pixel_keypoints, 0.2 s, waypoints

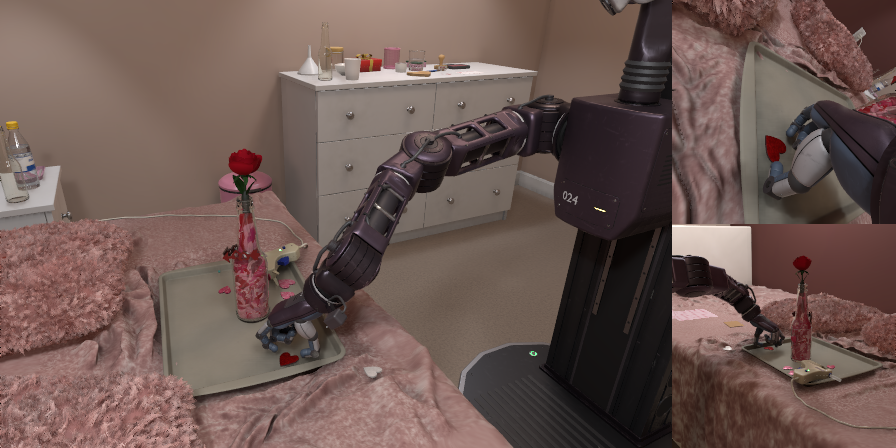R -74 208 760, -1 91 42, -97 -11 21, 24, tips 14 14 90, 13 64 92, 5 37 62, -8 34 56, -18 33 50. Camera 514, 1 -91 -42

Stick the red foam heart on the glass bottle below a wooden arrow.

R450605504467703503439696504t500500500i500500499m500500500r500500500l500500500
